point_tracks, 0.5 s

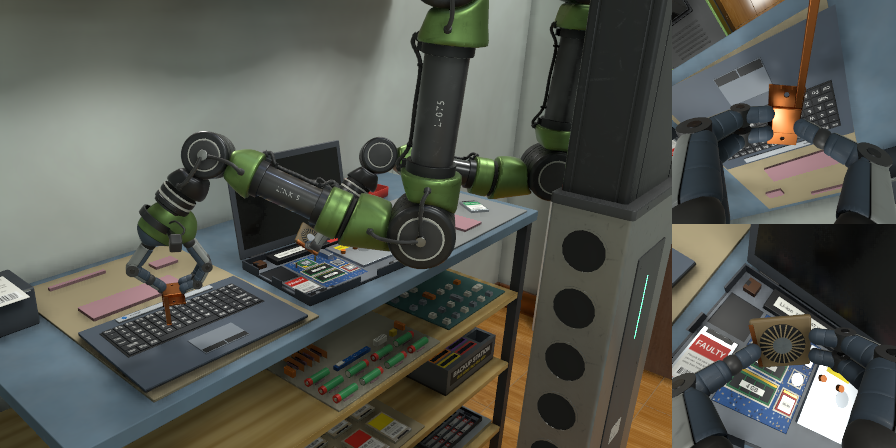R -54 29 1358, -54 54 65, 24 -64 73, 47, tips 0 -32 129, 12 32 131, -12 32 131. L -267 109 1035, -2 93 36, -95 9 -29, 19, tips 0 18 129, 12 -18 131, -12 -18 130. Base. Camera 1441, 2 -93 -36
0: (340.7, 205.7, 1.280)
1: (305.8, 247.1, 1.333)
2: (314.0, 226.7, 1.382)
3: (0.000, -0.032, 0.129)
4: (0.012, 0.032, 0.131)
5: (-0.012, 0.032, 0.131)
10: (166.4, 221.4, 0.992)
11: (159.7, 291.3, 1.029)
12: (184.0, 288.5, 1.041)
13: (0.000, 0.018, 0.129)
14: (0.012, -0.018, 0.131)
15: (-0.012, -0.018, 0.130)
base: (0.000, 0.000, 0.000)

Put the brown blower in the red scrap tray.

0: (383.2, 198.9, 1.360)
1: (341.5, 221.9, 1.429)
2: (340.4, 200.1, 1.442)
3: (0.000, -0.022, 0.126)
4: (0.012, 0.024, 0.129)
5: (-0.012, 0.024, 0.129)
10: (166.7, 221.0, 0.992)
11: (164.6, 290.5, 1.032)
12: (179.6, 288.7, 1.038)
13: (0.000, 0.011, 0.126)
14: (0.012, -0.012, 0.129)
15: (-0.012, -0.012, 0.128)
